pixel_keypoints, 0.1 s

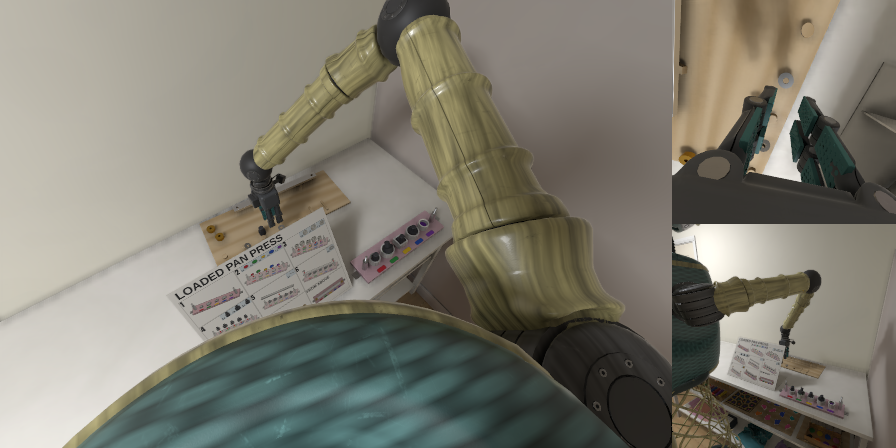R -215 -24 942, 0 58 81, 60 65 -47, 28. Base. Head -20 54. Camera 854, 0 -58 -81

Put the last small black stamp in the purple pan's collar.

R416457508420485507427499507 B500500500 E500500
